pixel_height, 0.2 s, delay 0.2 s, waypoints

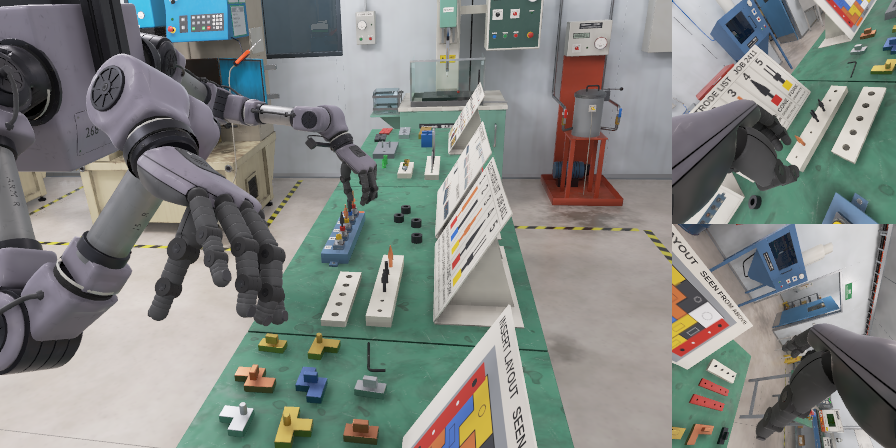R -115 223 382, -9 82 -57, 89 -19 -41, 96, tips 15 -12 123, 26 105 124, 5 106 125, -16 106 122, -40 102 103. L 30 468 1325, -1 100 -3, -75 1 66, 31, tips 15 -24 124, 22 -69 126, 5 -69 126, -11 -40 66, -27 -38 60. Base. Camera 666, -2 38 93, 100 6 0

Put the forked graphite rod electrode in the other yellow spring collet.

R211306444 L375216178502484499501t500500500i500500500m500500500r500500500l500500499 B500500500
